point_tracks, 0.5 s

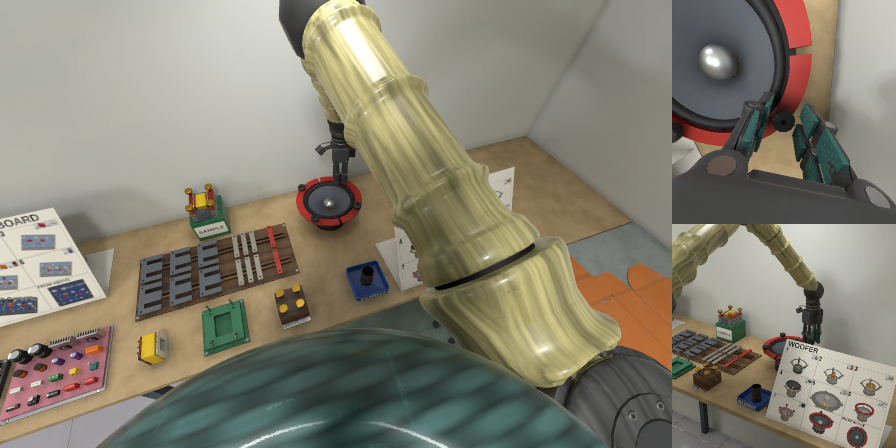R 16 -180 1048, -1 61 79, 4 -79 61, 37. Base. Head -19 52. Camera 847, 0 -62 -79
0: (339.9, 147.0, 0.953)
1: (339.1, 179.4, 1.031)
2: (339.5, 168.7, 1.066)
base: (0.000, 0.000, 0.000)
head: (-0.334, 0.908)

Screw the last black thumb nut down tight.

0: (340.4, 147.2, 0.954)
1: (346.6, 176.8, 1.040)
2: (333.2, 171.3, 1.058)
